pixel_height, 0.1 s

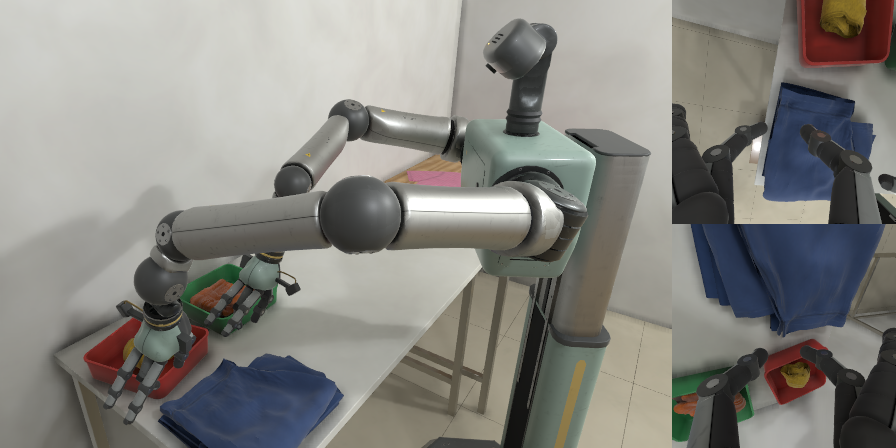R -192 599 831, -33 93 -17, -44 -31 -84, 37, tips 0 -28 145, 23 103 129, 0 27 147, -23 102 129. L -307 588 656, -18 96 22, 48 -11 87, 37, tips 0 28 145, 23 -102 129, 0 -27 147, -23 -103 129. Base. Camera 764, 0 41 91, 100 0 0

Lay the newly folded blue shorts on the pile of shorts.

R254314167503488499520t500488500i500500500m500512500r500500500 L168365191501499501521t500512500i500500500m500488500r500500500 B500500500
